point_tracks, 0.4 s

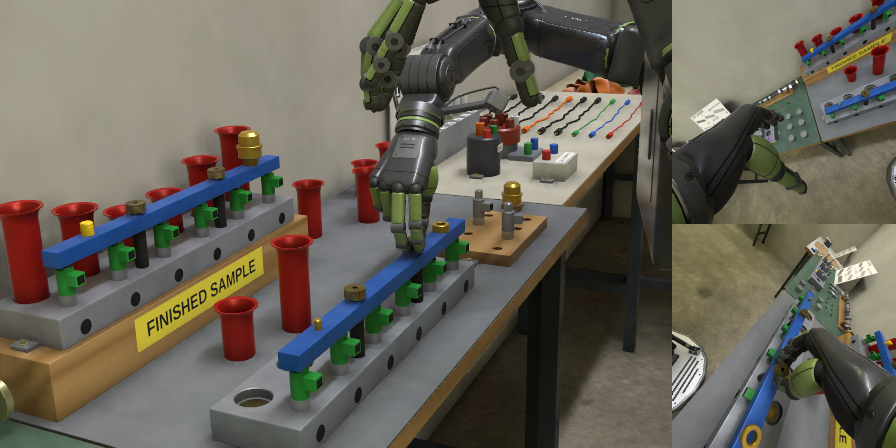R 106 19 1203, 5 95 30, -41 30 -86, 17, tips 14 30 124, 24 62 125, 7 63 125, -10 43 56, -22 42 50. L 93 -104 718, 4 95 31, 97 3 -24, 96, tips 15 12 123, 21 -106 124, 4 -106 125, -13 -107 122, -28 -104 102. Base. Camera 519, -4 -95 -30
0: (412.8, 149.0, 1.167)
1: (419.6, 233.3, 1.219)
2: (410.3, 242.0, 1.187)
3: (0.014, 0.030, 0.124)
4: (0.024, 0.062, 0.125)
5: (0.007, 0.063, 0.125)
6: (-0.010, 0.043, 0.056)
7: (-0.022, 0.042, 0.050)
10: (452.3, -68.2, 0.682)
11: (528.0, 90.8, 0.704)
12: (380.9, 91.3, 0.732)
13: (0.015, 0.012, 0.123)
14: (0.021, -0.106, 0.124)
15: (0.004, -0.106, 0.125)
16: (-0.013, -0.107, 0.122)
17: (-0.028, -0.104, 0.102)
base: (0.000, 0.000, 0.000)

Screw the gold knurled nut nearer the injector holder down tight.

0: (413.7, 148.9, 1.167)
1: (422.9, 235.6, 1.209)
2: (409.3, 239.2, 1.198)
3: (0.019, 0.053, 0.116)
4: (0.022, 0.051, 0.121)
5: (0.006, 0.052, 0.120)
6: (-0.011, 0.044, 0.055)
7: (-0.021, 0.041, 0.051)
10: (452.1, -68.2, 0.682)
11: (527.7, 90.9, 0.705)
12: (380.7, 91.3, 0.732)
base: (0.000, 0.000, -0.001)
